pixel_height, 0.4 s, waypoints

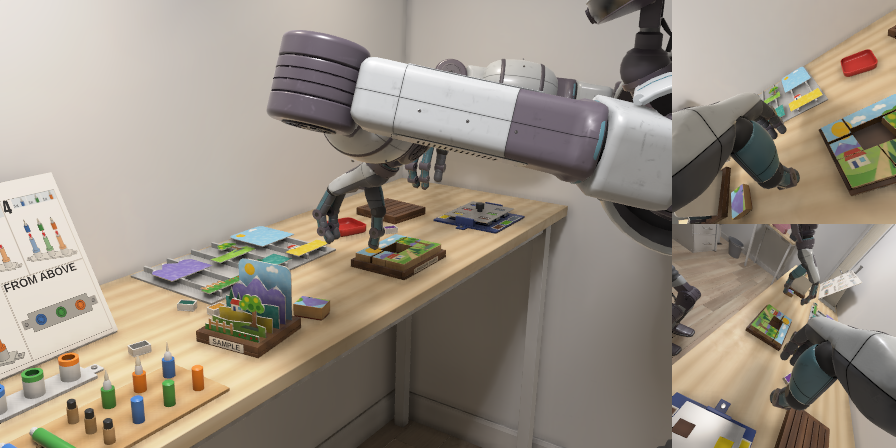R 227 436 1768, -1 100 0, -58 -1 -81, 59, tips 21 18 154, 30 97 155, 5 97 155. L 33 473 1432, -1 100 1, 86 1 -52, 71, tips 22 -12 153, 29 -104 154, 6 -104 154. Base. Camera 571, 0 30 95, 100 0 0

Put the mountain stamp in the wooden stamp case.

R429176136500500500501t500500500i500499500m500499500 L313268087499482499501t500499500i500500500m500500500 B500500500
